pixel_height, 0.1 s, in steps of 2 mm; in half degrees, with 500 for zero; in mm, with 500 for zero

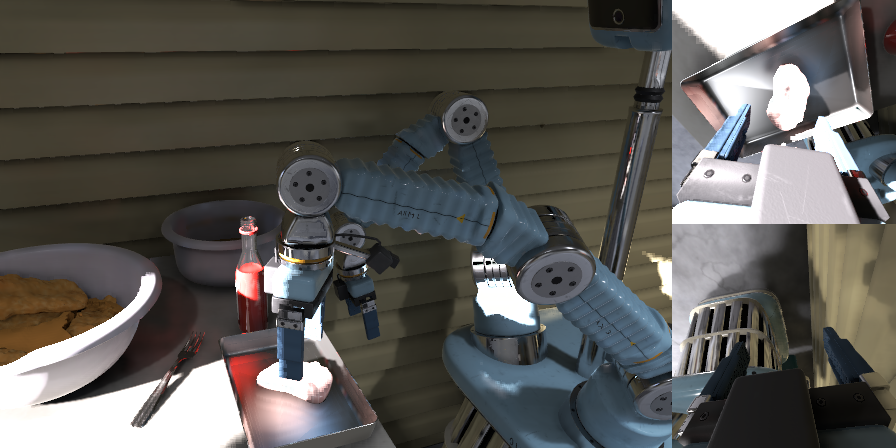R 70 642 1045, 20 98 7, -34 1 94, 94. L -37 398 581, -4 100 0, 24 1 97, 80. Camera 1206, 1 37 93, 100 -1 0

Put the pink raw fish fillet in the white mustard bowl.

R362320282 L301347404
